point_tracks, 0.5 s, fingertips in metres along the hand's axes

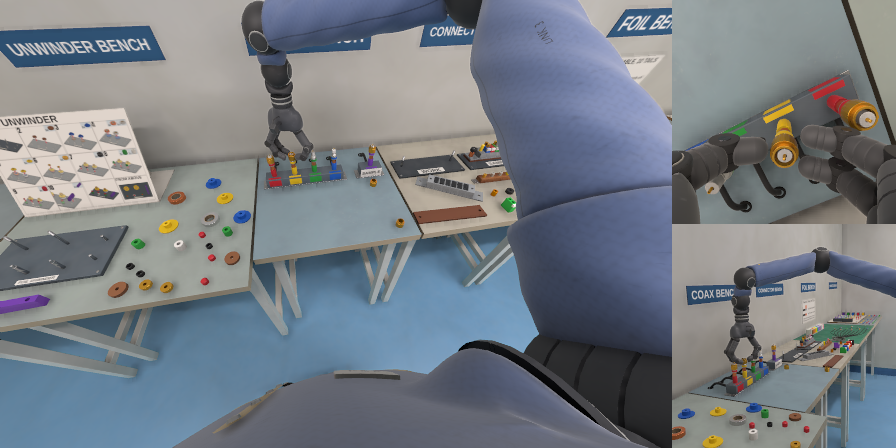R -155 -233 788, 0 64 77, -94 -26 22, 27, tips 0 -26 159, 15 24 160, -15 24 160. Base. Camera 564, 0 -64 -77
0: (285.0, 123.2, 0.696)
1: (297.0, 158.1, 0.783)
2: (284.9, 155.5, 0.793)
3 thumb: (0.000, -0.026, 0.159)
4 index: (0.015, 0.024, 0.160)
5 middle: (-0.015, 0.024, 0.160)
base: (0.000, 0.000, 0.000)

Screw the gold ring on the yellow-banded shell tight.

0: (284.7, 122.9, 0.697)
1: (296.5, 154.2, 0.798)
2: (284.8, 158.9, 0.780)
5 middle: (-0.015, 0.025, 0.160)
